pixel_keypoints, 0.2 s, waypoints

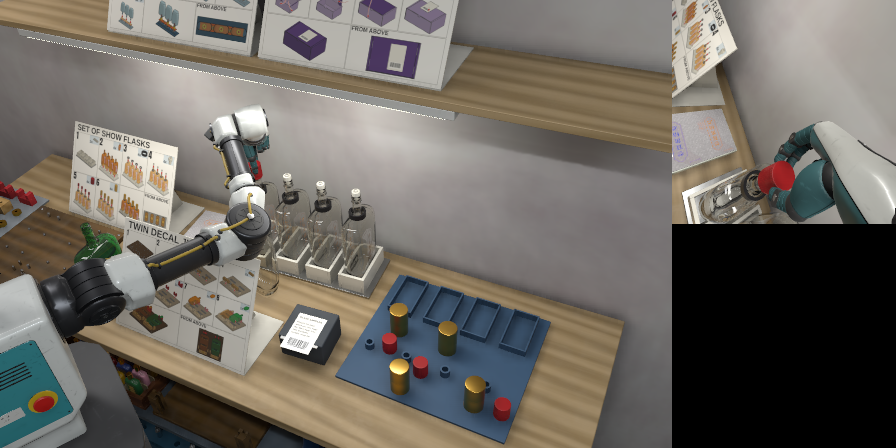R -222 -158 1781, 8 76 65, -22 -62 75, 27, tips 13 25 124, 24 67 125, 6 68 125, -10 43 56, -22 42 51. Base. Camera 1328, -8 -76 -65

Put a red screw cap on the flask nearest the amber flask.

R409356501415418504418407498t504527491i498485495m500488496r500500500l501500500 B500500500
